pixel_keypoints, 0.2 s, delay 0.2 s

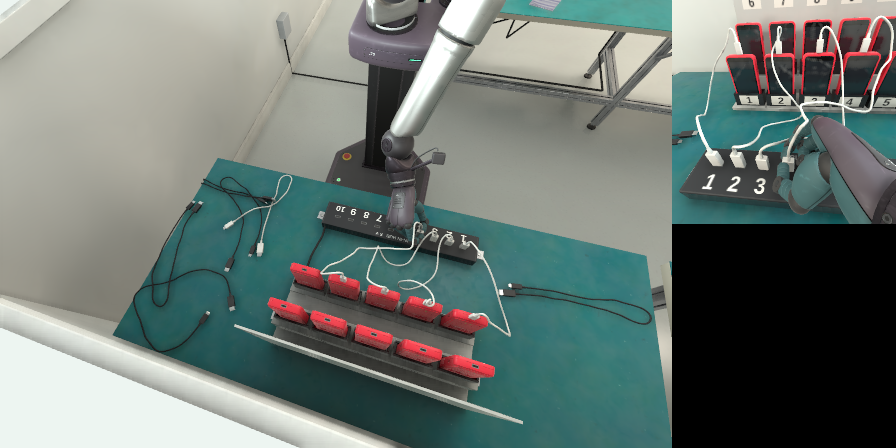R 218 31 771, 58 63 52, -49 77 -40, 0, tips 18 36 106, 19 55 108, 6 45 63, -10 43 56, -22 42 51. Base. Camera 754, -6 -45 -89

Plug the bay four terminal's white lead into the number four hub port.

R563471499586513505583522507t502520487i503481486m500500500r500500500l501500501 B500500500
